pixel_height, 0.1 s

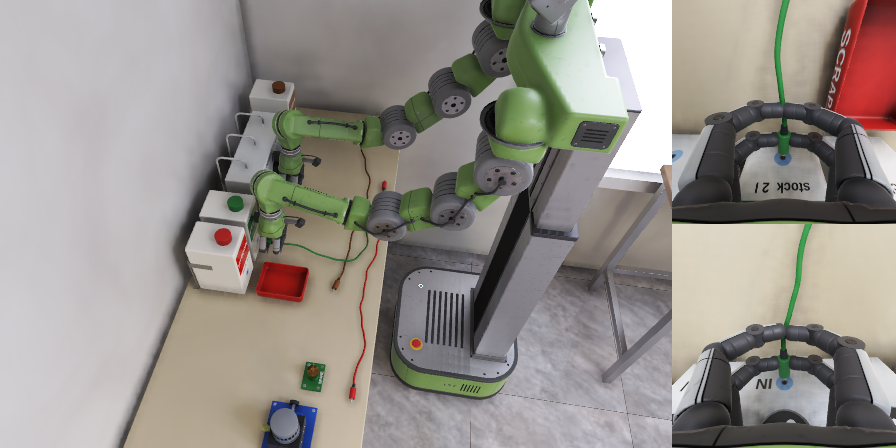R -144 1209 1090, -3 100 0, -18 0 -98, 0, tips 21 -5 130, 18 8 132, -18 11 130, -18 -12 130. L -184 1210 859, -4 100 1, -18 0 -98, 0, tips 18 4 129, 18 -5 130, -18 -11 129, -18 12 129. Base. Camera 1242, 0 79 61, 100 1 0

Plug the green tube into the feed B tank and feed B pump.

R290184034500500501500t497527472i500459453m500461461r500539461 L272243034500500500500t500477477i500536460m500538464r500462465 B500500500
